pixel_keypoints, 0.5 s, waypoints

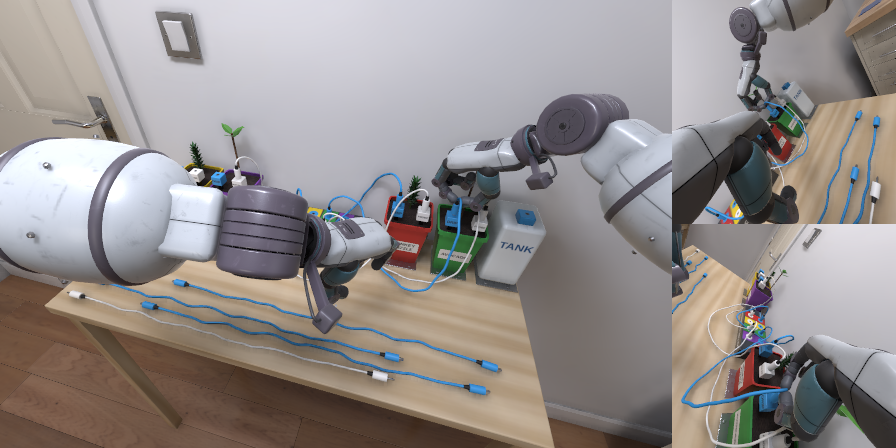R 253 -47 653, 5 62 78, -73 -51 45, 0, tips 25 45 133, 29 67 136, 9 54 82. L 39 91 524, 4 59 81, -77 53 -35, 35, tips 23 -20 140, 23 -96 141, 9 -54 92. Base. Camera 578, 2 -76 -65

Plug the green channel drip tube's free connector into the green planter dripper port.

R635403512623473510614467510t501508496i500491495m500501497 L524521501511593503533566499t500500500i500500500m500500500 B500500500
